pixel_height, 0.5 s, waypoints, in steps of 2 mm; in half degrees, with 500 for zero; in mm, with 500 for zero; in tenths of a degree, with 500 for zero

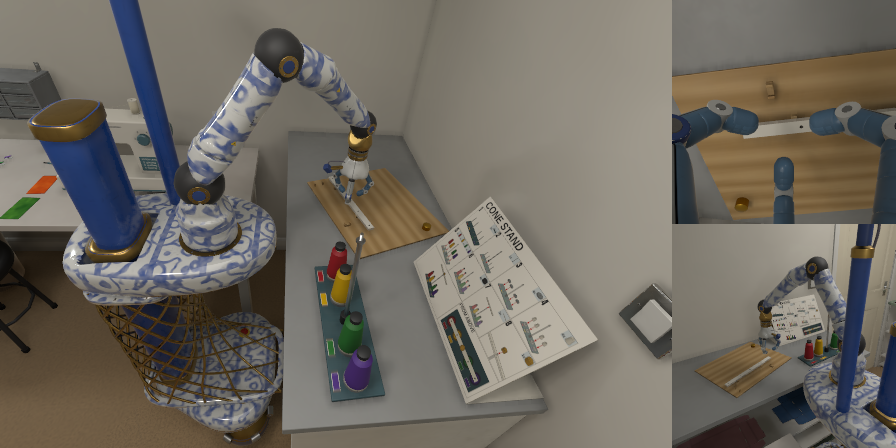R 105 633 868, -3 100 1, 20 0 98, 46, tips 0 -31 133, 27 15 132, -27 15 132. Base. Camera 1603, 6 66 75, 100 -9 0

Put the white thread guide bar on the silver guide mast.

R347196446501487497501t500500500i500500500m499500500
